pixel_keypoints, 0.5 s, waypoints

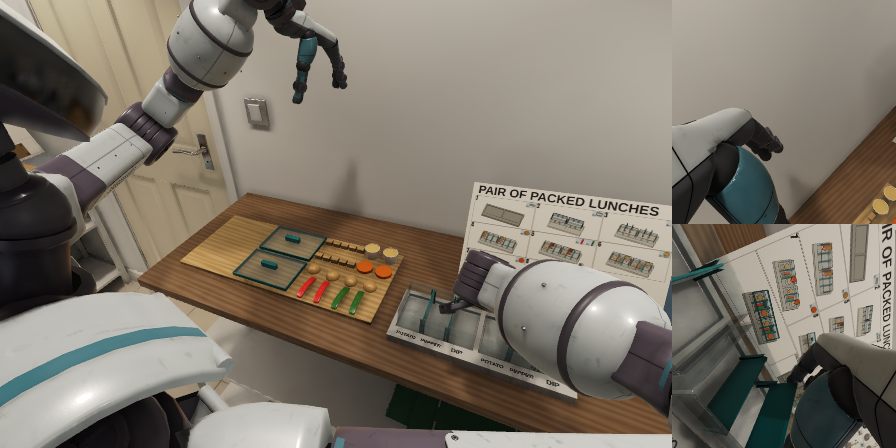R 421 212 757, 61 77 17, 45 -52 73, 68, tips 20 -2 153, 21 117 155, 9 55 81. L -37 -314 863, 6 82 57, -66 46 -59, 119, tips 22 14 152, 30 -130 154, 6 -130 154. Base. Camera 716, -6 -82 -57

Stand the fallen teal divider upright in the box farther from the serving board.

R673589500703681497705631503t500498500i500501500m500500500 L479210500 B500500500
